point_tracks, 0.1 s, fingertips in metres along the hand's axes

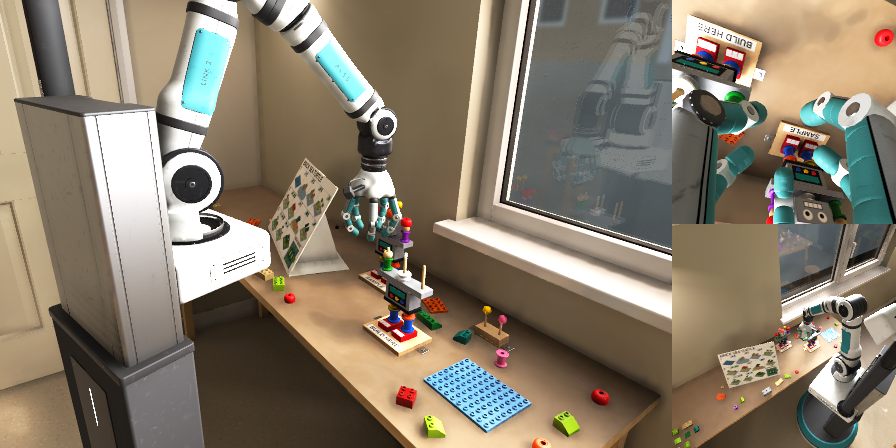R 80 12 1064, -3 92 40, 0 -40 92, 54, tips 0 -36 146, 33 -11 146, 21 28 146, -21 28 146, -33 -11 146. Base. Camera 619, 1 -94 -35
0: (371.9, 179.7, 1.016)
1: (369.7, 234.5, 1.030)
2: (367.6, 221.6, 1.098)
3 thumb: (0.000, -0.036, 0.146)
4 index: (0.033, -0.011, 0.146)
5 middle: (0.021, 0.028, 0.146)
6 ring: (-0.021, 0.028, 0.146)
7 little: (-0.033, -0.011, 0.146)
base: (0.000, 0.000, 0.000)

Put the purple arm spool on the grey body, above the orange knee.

0: (351.4, 182.5, 1.062)
1: (350.4, 235.1, 1.074)
2: (348.2, 222.7, 1.144)
4 index: (0.034, -0.011, 0.146)
5 middle: (0.021, 0.029, 0.146)
6 ring: (-0.021, 0.029, 0.146)
7 little: (-0.034, -0.011, 0.146)
